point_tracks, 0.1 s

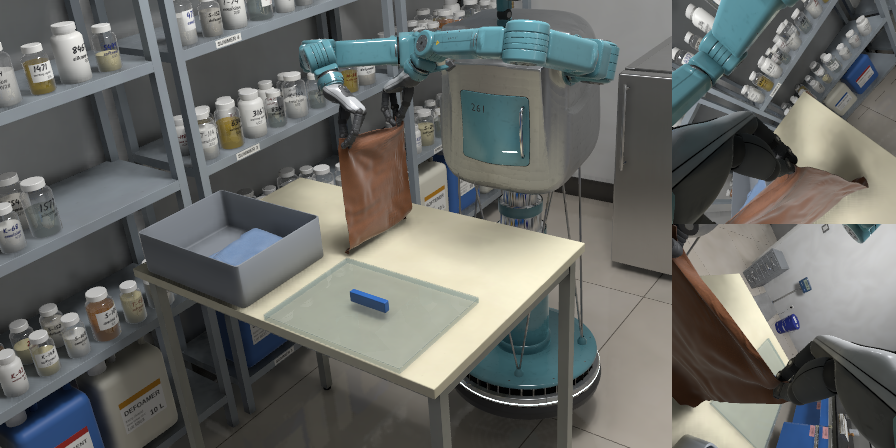R 26 -194 1885, -12 98 17, 76 20 -62, 0, tips 12 43 124, 21 48 125, 2 49 125. L 157 -265 2022, -3 96 29, 76 21 -61, 0, tips 12 -44 124, 22 -50 126, 4 -48 125. Base. Camera 953, -12 -89 -44
0: (352.2, 91.5, 1.864)
1: (342.7, 141.3, 1.891)
2: (349.1, 142.5, 1.879)
3: (0.012, 0.043, 0.124)
4: (0.021, 0.048, 0.125)
5: (0.002, 0.049, 0.125)
10: (398.4, 72.6, 1.987)
11: (399.2, 120.4, 2.016)
12: (392.9, 119.4, 2.028)
13: (0.012, -0.044, 0.124)
14: (0.022, -0.050, 0.126)
15: (0.004, -0.048, 0.125)
base: (0.000, 0.000, 0.000)

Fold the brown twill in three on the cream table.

0: (359.8, 99.4, 1.856)
1: (350.2, 149.3, 1.884)
2: (356.7, 150.5, 1.871)
3: (0.018, 0.074, 0.109)
4: (0.019, 0.028, 0.115)
5: (0.005, 0.040, 0.120)
10: (405.7, 79.6, 1.981)
11: (406.7, 127.4, 2.009)
12: (400.3, 126.3, 2.022)
13: (0.019, -0.073, 0.110)
14: (0.019, -0.029, 0.115)
15: (0.005, -0.039, 0.120)
